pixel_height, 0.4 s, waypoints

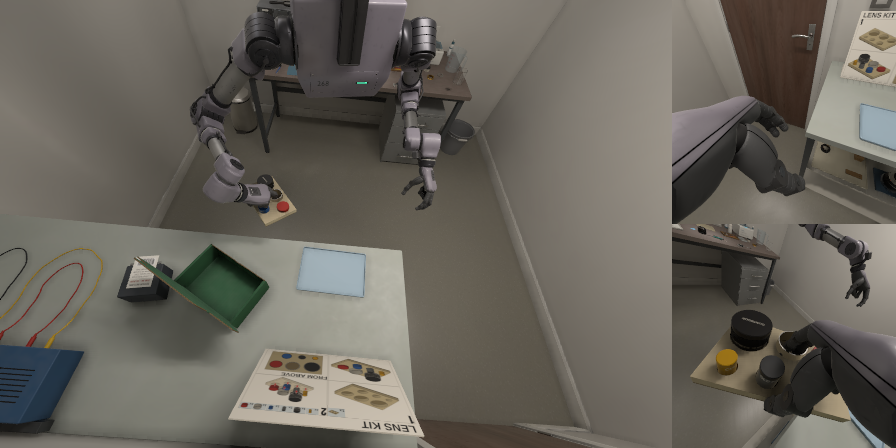R -235 792 566, -8 98 18, 91 -1 43, 63, tips 15 8 124, 24 86 125, 5 86 125, -12 42 56, -28 39 51. L 363 782 595, -46 85 -27, -60 -7 80, 70, tips 15 -4 124, 24 -89 125, 5 -90 125, -11 -40 66, -27 -38 60. Base. Camera 938, 6 86 51, 100 -7 0

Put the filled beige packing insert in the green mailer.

R260200147501500500485t503536493i498481498m500482497r500499501l500500500 L411199156500500500499t500499500i500500500m500499500r500500500l500500500 B476507469
